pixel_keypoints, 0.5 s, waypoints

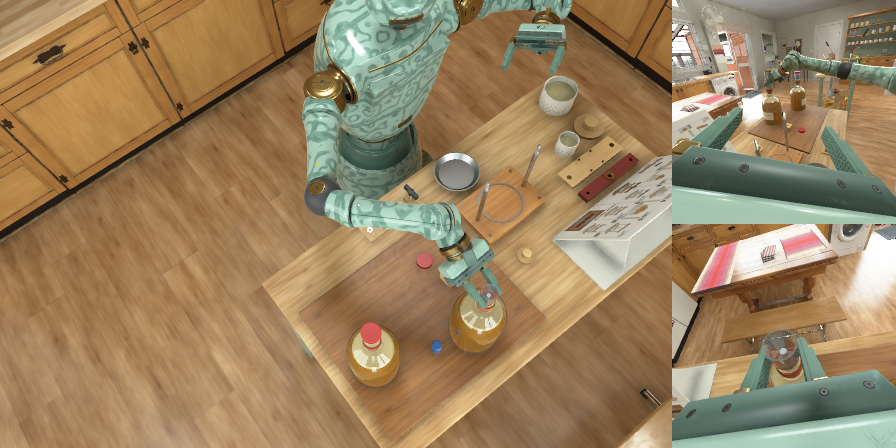R 338 160 1282, 57 80 20, -78 60 -20, 37. L 485 -396 1455, -41 86 -30, -82 -21 52, 110. Base. Camera 1545, -9 -43 -90

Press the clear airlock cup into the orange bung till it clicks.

R622544502658597502643617504 L705211499665263499717269500 B500500500
